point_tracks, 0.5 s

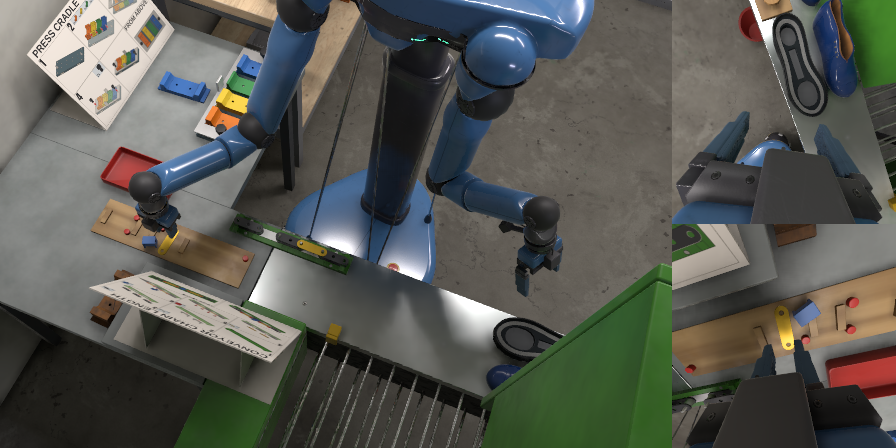R -443 14 1658, -3 43 90, -90 -41 17, 29. L 480 127 1506, 20 67 72, -79 54 -29, 94. Base. Camera 1589, 4 -43 -90
0: (154.9, 207.2, 1.550)
1: (173.3, 232.0, 1.654)
2: (157.5, 224.4, 1.662)
10: (538.9, 243.8, 1.420)
11: (520.3, 290.1, 1.490)
12: (553.9, 262.9, 1.523)
base: (0.000, 0.000, 0.000)

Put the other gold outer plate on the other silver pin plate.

0: (153.8, 207.8, 1.555)
1: (172.2, 232.3, 1.660)
2: (156.2, 225.1, 1.667)
10: (539.1, 243.8, 1.420)
11: (520.5, 290.1, 1.490)
12: (554.0, 262.9, 1.523)
